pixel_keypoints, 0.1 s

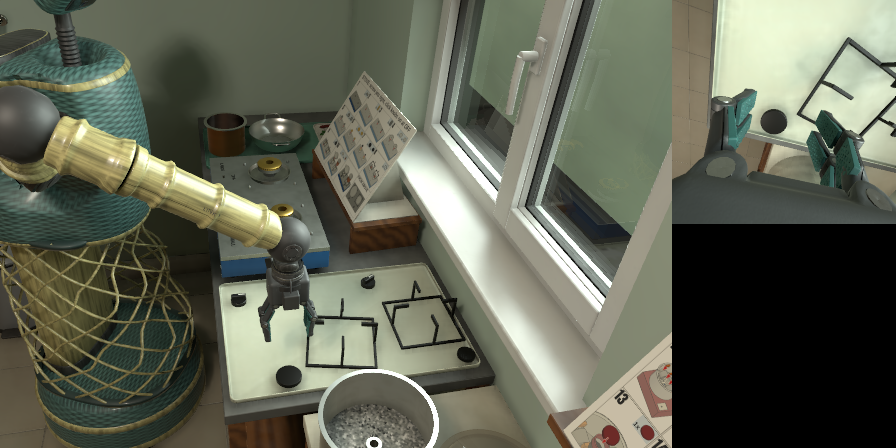R -102 217 1247, -5 81 58, 97 -9 21, 76. Base. Camera 1006, 5 -82 -57

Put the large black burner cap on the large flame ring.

R452625484430692484474683484 B500500500
